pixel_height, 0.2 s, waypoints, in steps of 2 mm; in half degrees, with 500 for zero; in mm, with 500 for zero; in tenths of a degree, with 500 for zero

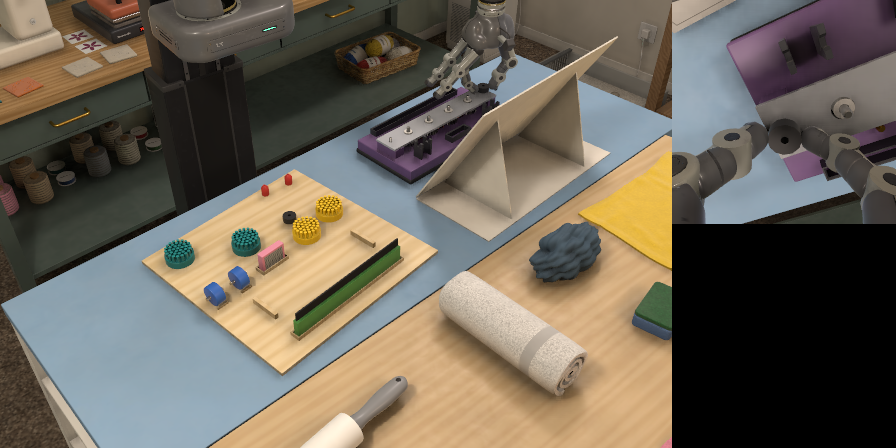R 310 863 1541, 0 100 0, -97 0 -26, 26, tips 0 -25 176, 30 125 157, 0 24 178, -30 122 159. Base. Camera 1808, -3 64 77, 100 4 0

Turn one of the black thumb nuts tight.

R483082472500501500485t500503499i500497502m500492498r500501499 B500500500
